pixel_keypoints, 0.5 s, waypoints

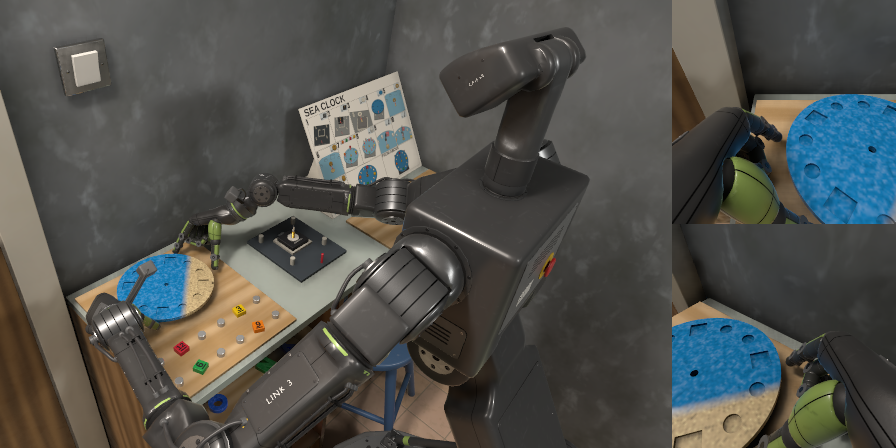R -322 74 1225, -32 95 6, -91 -32 27, 63, tips 16 -6 125, 15 99 126, 6 44 74, -10 40 66, -21 39 59. L -407 183 1068, 16 34 93, 91 32 -27, 63, tips 15 6 124, 16 -99 125, 6 -44 74, -10 -40 66, -21 -39 60. Base. Camera 864, 9 -79 -61

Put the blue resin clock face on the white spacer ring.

R375478506374559507347543505t499503501i500496501m500500499r500500499l500500500 L264624508316653506281630508t500500500i500500500m500500501r500500501l500500500 B500500500
